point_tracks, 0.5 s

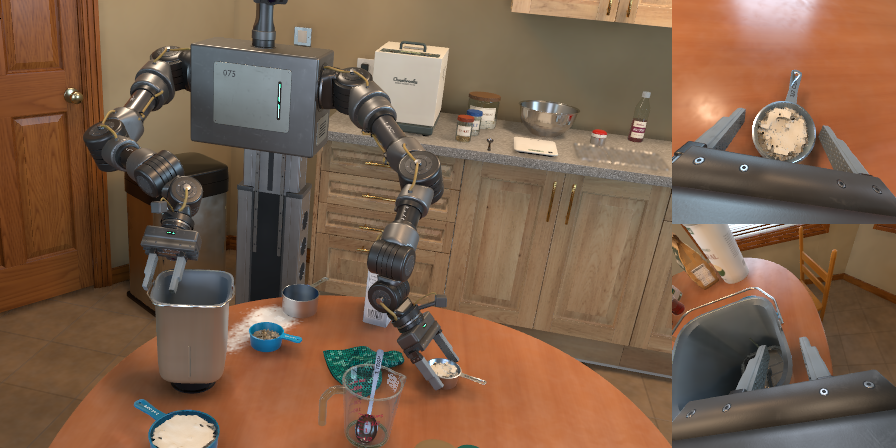R -352 122 1384, -13 86 -49, -99 -11 6, 43. L 235 316 1495, 58 81 0, -44 31 -84, 103. Camera 868, 8 -92 -38
0: (173.8, 232.0, 1.443)
1: (174.7, 285.8, 1.383)
2: (143.9, 282.1, 1.386)
10: (411.6, 324.1, 1.495)
11: (434.8, 383.7, 1.443)
12: (452.1, 355.8, 1.547)

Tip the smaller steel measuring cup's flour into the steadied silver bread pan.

0: (173.6, 232.9, 1.442)
1: (164.7, 285.6, 1.382)
2: (153.4, 284.2, 1.384)
10: (412.3, 327.4, 1.496)
11: (438.4, 382.2, 1.461)
12: (450.1, 363.4, 1.531)
